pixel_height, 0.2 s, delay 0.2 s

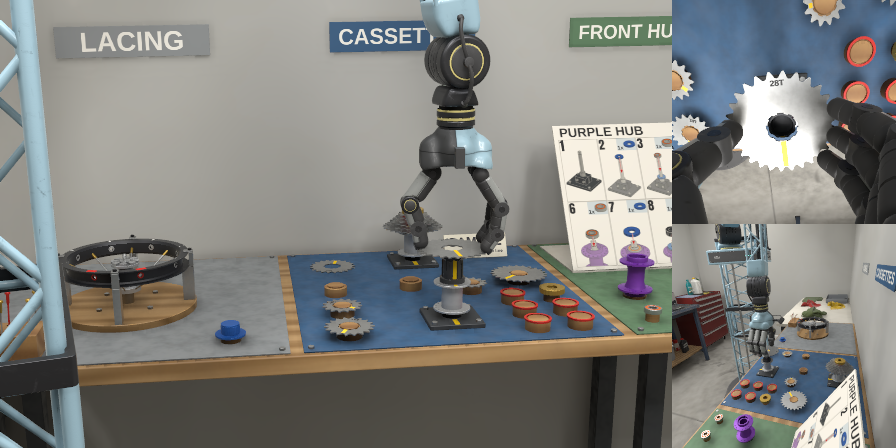R 184 347 1332, 0 100 1, 100 0 -2, 85, tips 0 -54 176, 30 50 178, 0 54 178, -30 48 178. Base. Camera 489, 0 24 97, 100 2 0

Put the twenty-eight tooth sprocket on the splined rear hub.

R454239136500502500485t500507500i500496500m500498500r500497500 B500500500
